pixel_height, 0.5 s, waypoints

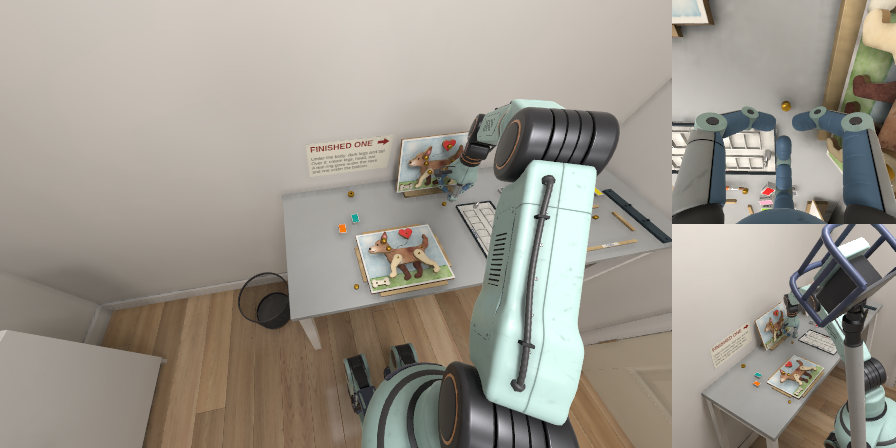R 405 607 562, 0 100 0, 34 0 94, 22, tips 0 -19 133, 16 9 133, -16 9 132. Base. Camera 665, 0 81 58, 100 0 0

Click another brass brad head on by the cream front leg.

R443203006501500500501t500500500i500500500m500501501 B500500500
